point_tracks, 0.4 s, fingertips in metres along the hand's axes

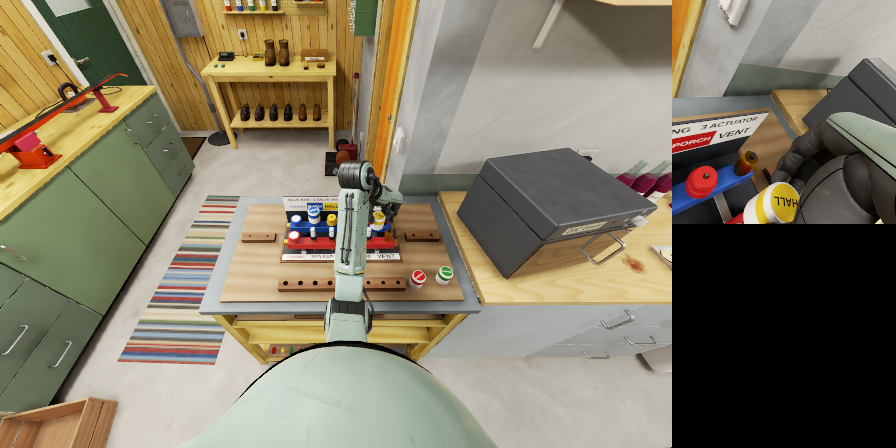R 141 -25 809, 0 66 75, 84 -41 35, 35, tips 20 28 148, 31 82 150, 8 82 150, -13 51 68. Base. Head 7 49. Camera 1680, 0 -66 -75
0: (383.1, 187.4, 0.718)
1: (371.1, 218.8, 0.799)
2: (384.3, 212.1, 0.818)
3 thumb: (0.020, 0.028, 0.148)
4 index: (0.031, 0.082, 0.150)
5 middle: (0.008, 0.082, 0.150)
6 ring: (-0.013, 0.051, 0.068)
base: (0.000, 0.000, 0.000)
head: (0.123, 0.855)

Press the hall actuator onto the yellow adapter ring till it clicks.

0: (352.0, 180.0, 0.755)
1: (345.5, 210.0, 0.837)
2: (354.7, 204.9, 0.853)
3 thumb: (0.022, 0.052, 0.142)
4 index: (0.030, 0.071, 0.147)
5 middle: (0.008, 0.069, 0.146)
6 ring: (-0.013, 0.050, 0.068)
head: (0.121, 0.855)
